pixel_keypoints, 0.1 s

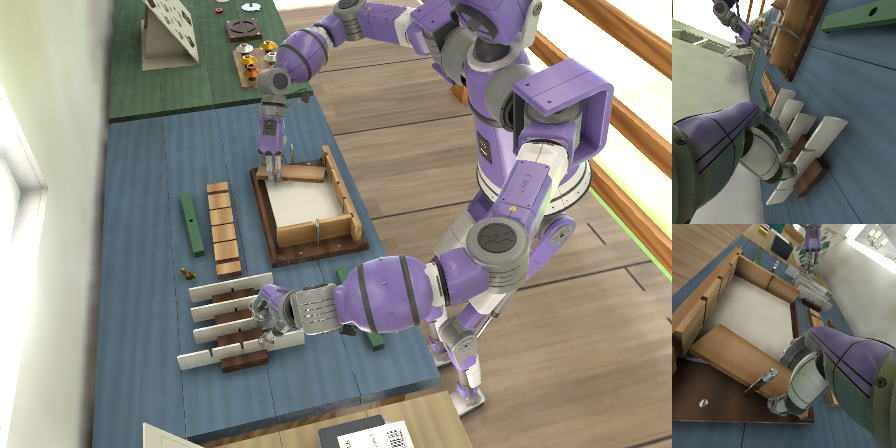R -152 -141 1492, 0 72 69, -10 69 -72, 47, tips 15 15 124, 24 77 125, 7 77 125, -10 41 58. L -139 201 1083, -54 69 49, 21 67 -71, 22, tips 15 -28 124, 24 -66 125, 6 -65 126, -9 -41 66. Base. Camera 946, 0 -73 -69

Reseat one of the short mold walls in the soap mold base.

R437360498442408495439427502t502526495i499487498m500487497r500501498 L457597500427668502425646498t500500500i500501500m500500500r500500500 B500500500
